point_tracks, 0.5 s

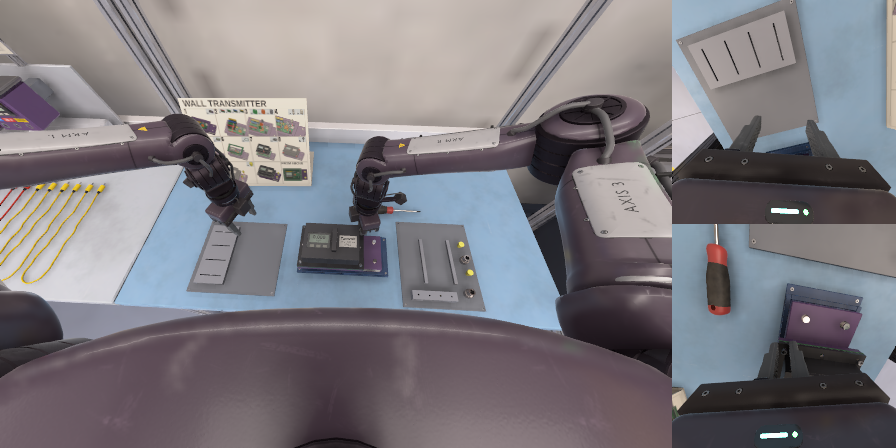R 82 14 699, 0 50 87, 20 85 -49, 15. L -264 -7 645, 0 49 87, 41 -79 45, 64. Base. Head 0 60. Camera 692, 0 -49 -87
0: (365.9, 205.8, 0.595)
1: (359.9, 222.7, 0.708)
2: (362.8, 232.3, 0.691)
10: (225.5, 195.4, 0.540)
11: (251.9, 209.2, 0.663)
12: (234.5, 232.3, 0.626)
base: (0.000, 0.000, 0.000)
head: (0.001, 1.051)

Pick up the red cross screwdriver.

0: (367.6, 198.2, 0.566)
1: (361.0, 217.1, 0.679)
2: (364.0, 226.9, 0.662)
10: (225.6, 195.5, 0.540)
11: (251.9, 209.2, 0.663)
12: (234.5, 232.3, 0.626)
